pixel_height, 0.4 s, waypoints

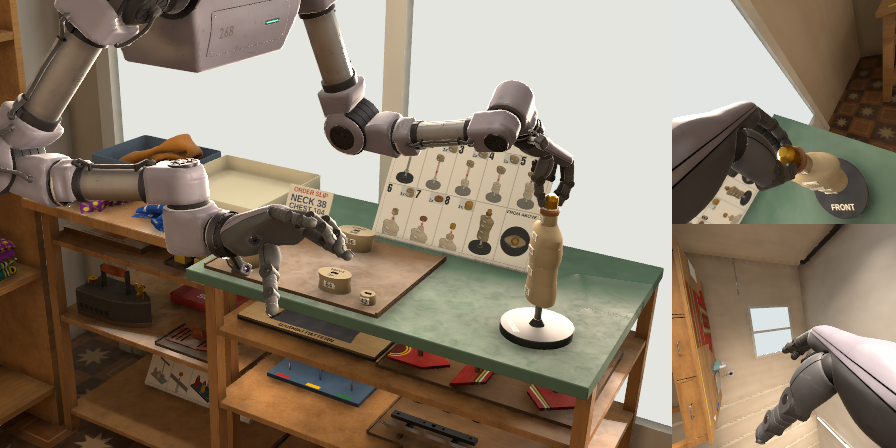R -29 495 1029, 41 32 -85, 75 -65 12, 96, tips 15 -12 123, 26 105 124, 5 106 125, -16 106 122, -40 102 103. L 425 607 1629, 0 100 1, -89 1 -46, 19, tips 15 -30 124, 22 -66 126, 5 -62 125, -12 -41 59, -27 -37 54. Base. Camera 896, 1 38 93, 100 -2 0

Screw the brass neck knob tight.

R306277401500500500500t500500500i500500500r500500500 L549199289500609501485t502485496i499510497m500505498r500499497l500499497 B500500500
